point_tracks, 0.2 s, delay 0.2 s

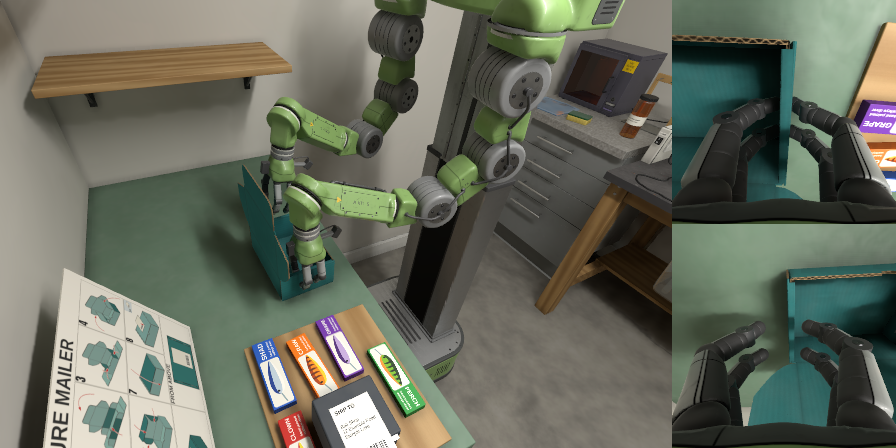R -169 -56 1017, -19 80 56, 47 58 -67, 40, tips 18 -28 147, 18 28 147, -18 28 146, -18 -28 146. L -72 136 904, -4 77 63, 50 57 -66, 4, tips 19 11 145, 18 -10 145, -18 -10 145, -18 10 145. Base. Camera 1550, 4 -77 -64
0: (279.6, 164.9, 0.949)
1: (271.4, 197.4, 1.037)
2: (278.9, 208.9, 0.997)
3: (0.018, -0.028, 0.147)
4: (0.018, 0.028, 0.147)
5: (-0.018, 0.028, 0.146)
6: (-0.018, -0.028, 0.146)
10: (305.7, 241.9, 0.828)
11: (308.4, 280.5, 0.896)
12: (304.1, 274.1, 0.912)
13: (0.019, 0.011, 0.145)
14: (0.018, -0.010, 0.145)
15: (-0.018, -0.010, 0.145)
16: (-0.018, 0.010, 0.145)
base: (0.000, 0.000, 0.000)

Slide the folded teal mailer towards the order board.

0: (279.8, 164.7, 0.950)
1: (271.6, 197.1, 1.037)
2: (279.1, 208.6, 0.997)
4: (0.018, 0.028, 0.146)
6: (-0.018, -0.027, 0.146)
10: (293.5, 240.2, 0.830)
11: (296.7, 278.4, 0.900)
12: (293.4, 273.0, 0.913)
13: (0.019, -0.001, 0.140)
14: (0.018, 0.008, 0.136)
15: (-0.018, 0.008, 0.136)
16: (-0.018, -0.008, 0.136)
